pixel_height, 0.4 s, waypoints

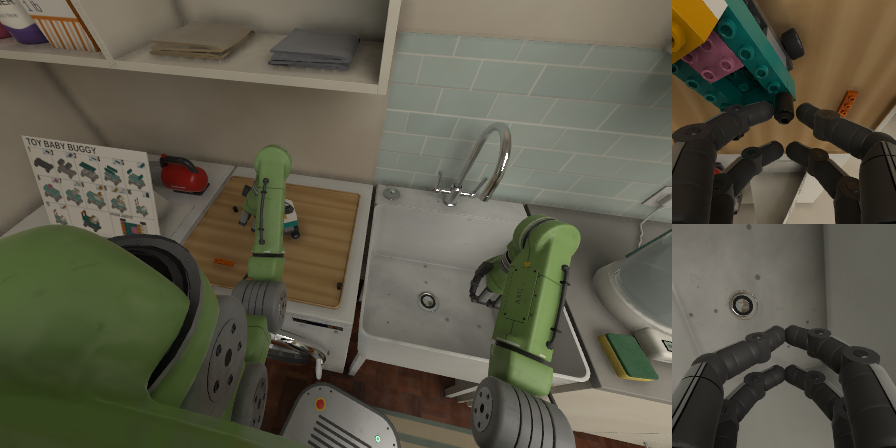R 389 617 267, 0 100 0, -31 0 -95, 0, tips 18 -5 146, 18 8 146, -18 7 146, -18 -6 146. L -246 575 477, -44 90 6, -19 -3 -98, 17, tips 18 17 145, 18 -16 146, -18 -7 146, -18 10 145. Base. Camera 684, 1 77 63, 100 -1 0

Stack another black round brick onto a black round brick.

R480294067t500502499i500496499m500497498r500504498 L251220111500500500509t500504501i500495501m500488501r500510501 B500500500
